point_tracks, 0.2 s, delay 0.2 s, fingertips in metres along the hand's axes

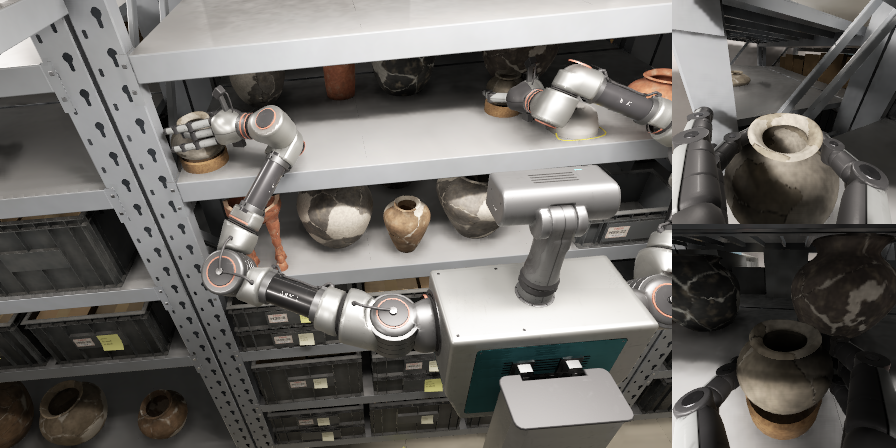R 461 -367 1178, -12 -47 88, 97 -23 1, 88, tips 0 -53 145, 23 41 147, 0 53 147, -23 45 147. L -341 -244 1060, -88 -13 45, 43 -61 67, 64, tips 0 43 145, 23 -84 143, 0 -38 147, -23 -84 143. Base. Camera 2118, -8 -77 -63
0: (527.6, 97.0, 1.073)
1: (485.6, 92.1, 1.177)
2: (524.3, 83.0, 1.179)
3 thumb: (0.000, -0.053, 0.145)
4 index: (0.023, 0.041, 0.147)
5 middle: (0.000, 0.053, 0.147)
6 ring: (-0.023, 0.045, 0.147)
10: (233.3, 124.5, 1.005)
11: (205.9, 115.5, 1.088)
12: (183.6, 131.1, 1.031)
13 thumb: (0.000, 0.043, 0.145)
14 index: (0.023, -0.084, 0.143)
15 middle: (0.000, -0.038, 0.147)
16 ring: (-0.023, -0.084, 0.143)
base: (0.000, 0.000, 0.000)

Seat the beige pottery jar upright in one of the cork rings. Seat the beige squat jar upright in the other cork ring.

0: (527.6, 96.2, 1.072)
1: (484.1, 91.7, 1.176)
2: (525.8, 82.0, 1.178)
3 thumb: (0.000, -0.058, 0.145)
4 index: (0.023, 0.050, 0.147)
5 middle: (0.000, 0.059, 0.147)
6 ring: (-0.023, 0.053, 0.147)
10: (233.0, 124.1, 1.005)
11: (207.0, 114.4, 1.091)
12: (182.0, 131.5, 1.028)
13 thumb: (0.000, 0.050, 0.145)
14 index: (0.023, -0.088, 0.140)
15 middle: (0.000, -0.045, 0.147)
16 ring: (-0.023, -0.088, 0.140)
